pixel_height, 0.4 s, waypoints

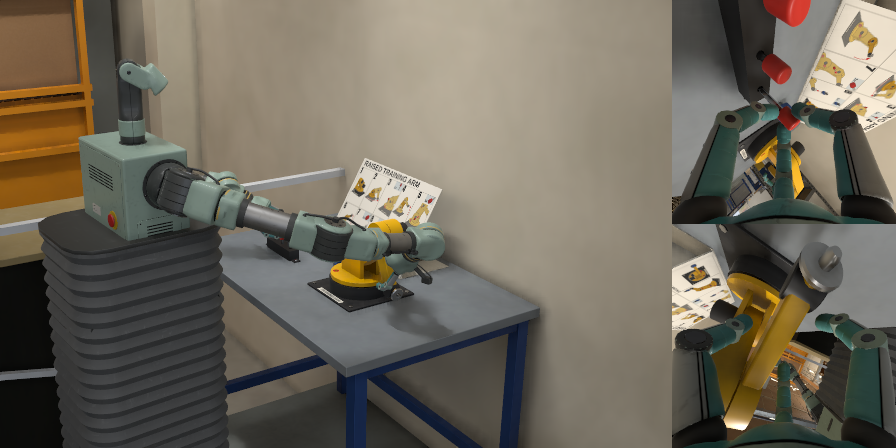R 133 916 2201, -43 59 68, -84 0 -54, 80, tips 0 -48 147, 42 24 147, -42 24 147. L -156 964 2630, 78 63 4, 27 -38 88, 19, tips 0 18 146, 13 -8 145, -16 -9 146. Base. Camera 1059, 0 34 94, 100 -1 0

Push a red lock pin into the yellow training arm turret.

R382268142500501500501t500500500i499500500m500500500 L286232087500500501486t500498499i500500500m503504498 B500500500
